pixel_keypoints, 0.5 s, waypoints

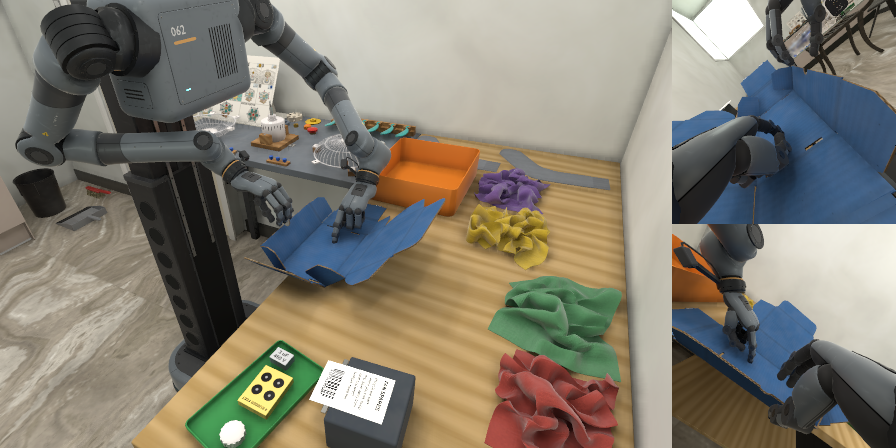R -146 -20 1035, 33 86 38, 81 -6 -58, 35, tips 16 21 123, 26 73 125, 6 72 125, -15 73 121. L 37 20 1118, -3 90 43, 45 -37 81, 0, tips 35 -77 95, 30 -110 121, 6 -40 65, -13 -38 59. Base. Camera 639, -4 -83 -55

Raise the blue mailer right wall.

R430449520445513512457510517t500505500i499494500m500495500r500495500 L515453505514510508512515509t500500500i498516504m500500500r500500500 B500500500
